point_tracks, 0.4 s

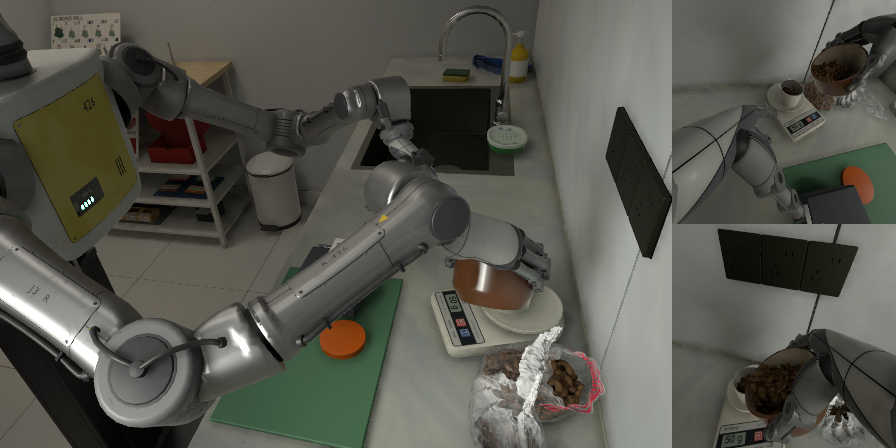R 236 60 739, 25 47 85, 93 13 -34, 104, tips 9 -8 132, 26 121 129, 7 119 133, -10 118 130. L 126 -16 935, -36 93 4, -93 -36 5, 85, tips 9 10 133, 28 -143 117, 5 -40 74, -10 -38 68. Base. Camera 686, -10 -82 -57
0: (492.7, 225.7, 0.638)
1: (449.1, 256.1, 0.760)
2: (534.1, 268.7, 0.718)
3: (0.009, -0.008, 0.132)
4: (0.026, 0.121, 0.129)
5: (0.007, 0.119, 0.133)
6: (-0.010, 0.118, 0.130)
10: (423.5, 156.0, 0.930)
11: (375.1, 205.1, 0.937)
12: (426.6, 224.6, 0.932)
13: (0.009, 0.010, 0.133)
14: (0.028, -0.143, 0.117)
15: (0.005, -0.040, 0.074)
16: (-0.010, -0.038, 0.068)
base: (0.000, 0.000, 0.000)

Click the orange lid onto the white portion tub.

0: (452.4, 266.8, 0.594)
1: (423.5, 265.1, 0.727)
2: (505.0, 281.9, 0.683)
3: (0.004, 0.019, 0.132)
4: (0.025, 0.095, 0.136)
5: (0.006, 0.100, 0.135)
6: (-0.010, 0.107, 0.133)
10: (419.6, 156.6, 0.935)
11: (371.8, 205.8, 0.944)
12: (423.1, 224.8, 0.940)
14: (0.027, -0.143, 0.117)
15: (0.005, -0.039, 0.075)
